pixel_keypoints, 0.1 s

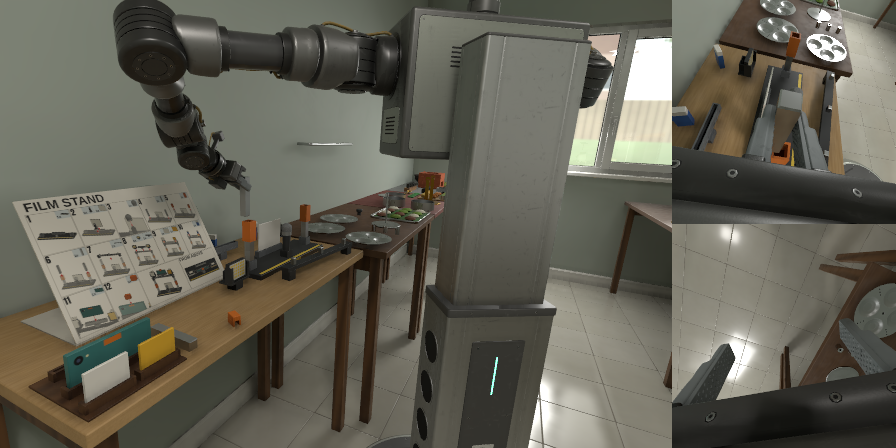R 471 -249 1348, -4 97 23, -99 -1 -14, 110. L -265 -108 1069, 36 32 88, 90 14 -42, 19. Camera 417, 4 -97 -23

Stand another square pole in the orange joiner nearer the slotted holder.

R633344500 L380415499410444503405442496
